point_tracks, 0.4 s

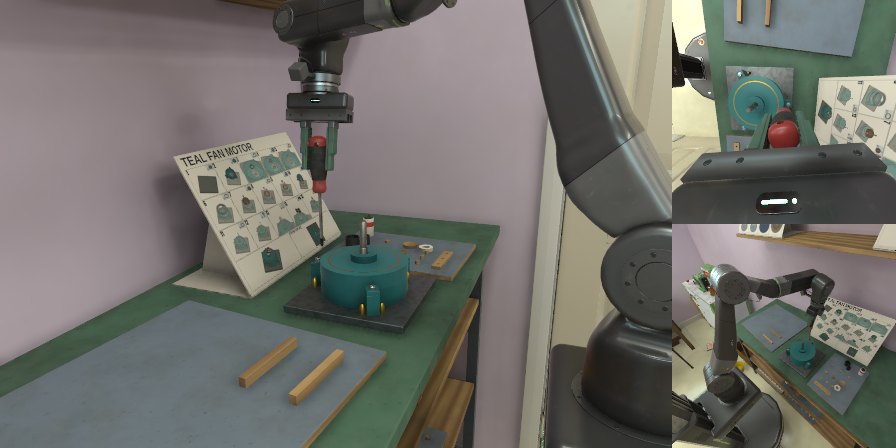R -32 -108 908, -4 99 11, -95 -7 30, 33. Base. Camera 403, -3 -96 -28
0: (319.5, 93.6, 0.894)
1: (331.1, 163.0, 0.900)
2: (303.2, 161.9, 0.916)
base: (0.000, 0.000, 0.000)

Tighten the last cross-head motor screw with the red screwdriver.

0: (308.6, 100.7, 0.910)
1: (325.1, 167.2, 0.930)
2: (302.5, 168.9, 0.916)
